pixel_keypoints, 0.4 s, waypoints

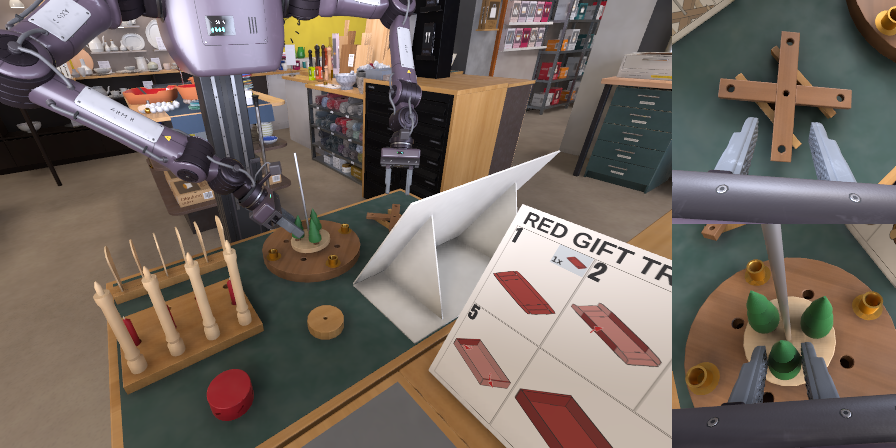R -97 11 807, 68 55 49, 22 48 -85, 30. L 182 -99 959, -8 100 1, -98 -8 20, 46. Base. Camera 483, -3 -86 -50

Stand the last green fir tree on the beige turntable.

R422462505458502490460507522 L563389500 B500500500
